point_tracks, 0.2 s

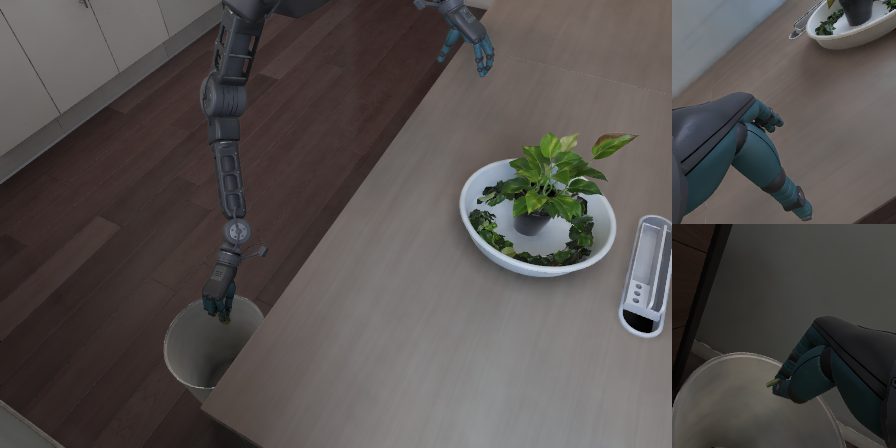R -292 241 1275, -1 91 42, -40 38 -84, 0, tips 15 37 125, 17 49 125, 6 44 71, -10 41 63. L 319 -404 1241, 3 65 76, -82 -42 40, 96, tips 15 12 123, 21 -106 124, 4 -106 125, -13 -107 122. Base. Camera 1558, -4 -64 -77
0: (219.1, 275.9, 1.225)
1: (225.2, 313.6, 1.283)
2: (220.7, 317.7, 1.267)
3: (0.015, 0.037, 0.125)
4: (0.017, 0.049, 0.125)
5: (0.006, 0.044, 0.071)
6: (-0.010, 0.041, 0.063)
10: (469.3, 17.7, 1.150)
11: (440.3, 57.0, 1.264)
12: (482.3, 70.4, 1.218)
13: (0.015, 0.012, 0.123)
14: (0.021, -0.106, 0.124)
15: (0.004, -0.106, 0.125)
16: (-0.013, -0.107, 0.122)
base: (0.000, 0.000, 0.000)

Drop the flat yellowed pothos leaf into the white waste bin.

0: (217.9, 282.7, 1.253)
1: (222.3, 319.4, 1.311)
2: (217.8, 323.4, 1.294)
3: (0.015, 0.041, 0.124)
4: (0.017, 0.050, 0.124)
10: (469.3, 17.8, 1.150)
11: (440.3, 57.2, 1.264)
12: (482.3, 70.6, 1.218)
